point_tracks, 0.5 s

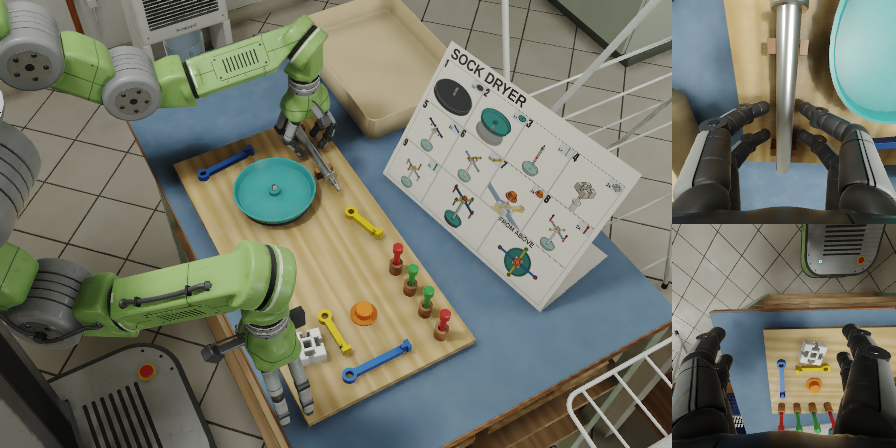R -91 214 1043, 0 60 80, -47 -70 53, 126, tips 18 -74 147, 18 74 147, -18 74 147, -18 -74 147. L -60 -170 1462, 0 60 80, -88 38 -29, 31, tips 18 24 147, 18 -24 146, -18 -24 146, -18 24 147. Base. Camera 1108, 0 -60 -80
0: (266.9, 329.8, 0.947)
1: (294.9, 411.8, 1.004)
2: (252.3, 330.4, 1.081)
3: (0.018, -0.074, 0.147)
4: (0.018, 0.074, 0.147)
5: (-0.018, 0.074, 0.147)
6: (-0.018, -0.074, 0.147)
10: (303.8, 96.6, 1.366)
11: (294.5, 144.5, 1.454)
12: (316.8, 136.0, 1.469)
13: (0.018, 0.024, 0.147)
14: (0.018, -0.024, 0.146)
15: (-0.018, -0.024, 0.146)
16: (-0.018, 0.024, 0.147)
base: (0.000, 0.000, 0.000)

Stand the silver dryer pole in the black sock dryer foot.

0: (266.9, 330.0, 0.947)
1: (295.0, 412.0, 1.004)
2: (252.3, 330.5, 1.081)
10: (303.7, 96.6, 1.366)
11: (297.6, 143.3, 1.456)
12: (313.6, 137.2, 1.467)
13: (0.018, 0.015, 0.147)
14: (0.018, -0.015, 0.146)
15: (-0.018, -0.017, 0.146)
16: (-0.018, 0.016, 0.147)
